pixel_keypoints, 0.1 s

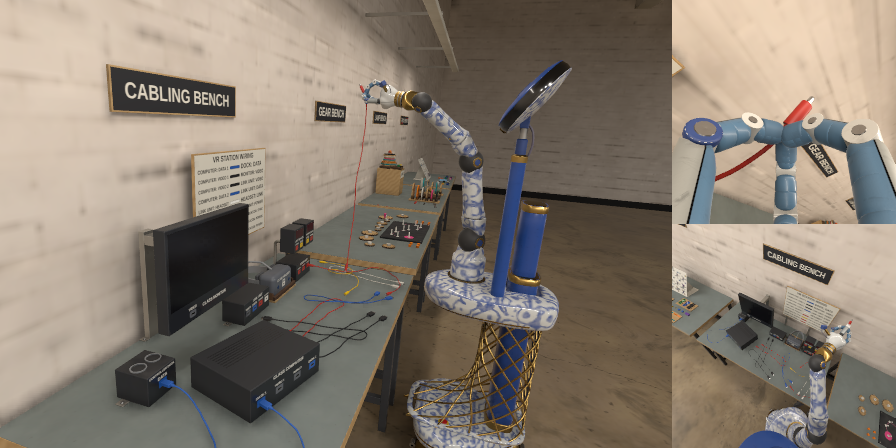R 116 -528 1662, -82 -29 49, 55 -62 55, 0, tips 0 -8 134, 5 3 131, -7 6 134. Base. Camera 702, 6 -97 -24

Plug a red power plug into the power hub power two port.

R550310485521307481526301486t500518484i481489481m523484475 B500500500
